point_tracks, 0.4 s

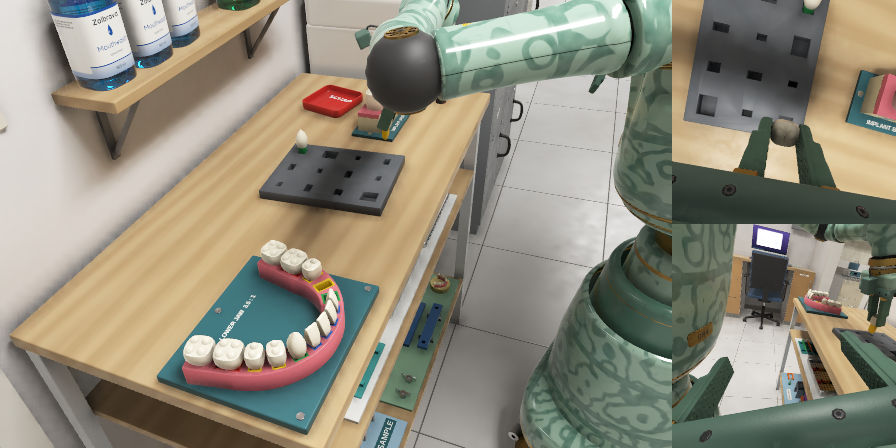R 442 -295 1073, -48 63 -61, -84 -53 11, 110. L 92 -190 1010, -25 68 69, 34 -60 72, 25. Camera 589, -7 -79 -61
0: (579.2, 41.9, 1.146)
1: (595.9, 86.4, 1.066)
2: (535.7, 52.5, 1.080)
10: (408.6, 58.7, 0.927)
11: (389.3, 111.9, 1.026)
12: (382.5, 123.6, 0.993)

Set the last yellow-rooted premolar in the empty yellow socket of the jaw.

0: (579.2, 41.9, 1.145)
1: (595.9, 86.4, 1.065)
2: (535.7, 52.6, 1.080)
10: (396.0, 73.4, 0.845)
11: (377.0, 132.1, 0.938)
12: (371.6, 137.6, 0.924)
